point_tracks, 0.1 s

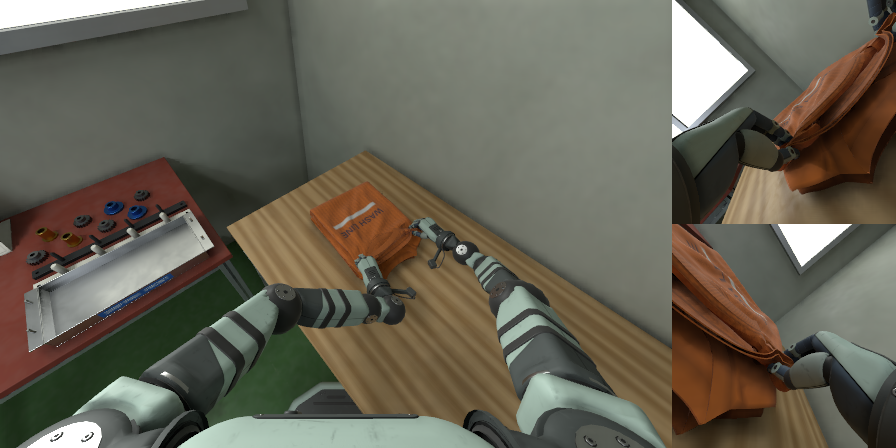R 278 23 885, -28 12 95, -41 -91 0, 0, tips 21 38 103, 18 52 107, 5 39 102, -11 40 102. L 96 131 798, -12 7 99, 33 94 -3, 5, tips 12 -31 104, 17 -48 106, 3 -49 105, -11 -43 103. Base. Head 0 52. Camera 765, 0 -62 -79
0: (435.2, 225.6, 0.770)
1: (414.1, 232.0, 0.885)
2: (411.8, 226.9, 0.885)
3: (0.021, 0.038, 0.103)
4: (0.018, 0.052, 0.107)
5: (0.005, 0.039, 0.102)
6: (-0.011, 0.040, 0.102)
10: (375.3, 267.8, 0.679)
11: (366.0, 267.5, 0.797)
12: (363.5, 260.2, 0.798)
13: (0.012, -0.031, 0.104)
14: (0.017, -0.048, 0.106)
15: (0.003, -0.049, 0.105)
16: (-0.011, -0.043, 0.103)
base: (0.000, 0.000, 0.000)
head: (-0.001, 0.906)

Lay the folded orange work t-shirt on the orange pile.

0: (434.4, 226.5, 0.775)
1: (414.5, 234.9, 0.889)
2: (410.7, 226.4, 0.889)
3: (0.013, 0.021, 0.104)
4: (0.017, 0.058, 0.105)
5: (0.004, 0.053, 0.104)
6: (-0.011, 0.059, 0.103)
10: (374.7, 268.0, 0.683)
11: (366.1, 269.4, 0.801)
12: (362.5, 259.3, 0.803)
13: (0.013, -0.022, 0.104)
14: (0.018, -0.057, 0.105)
15: (0.003, -0.058, 0.105)
16: (-0.011, -0.058, 0.103)
head: (0.002, 0.907)
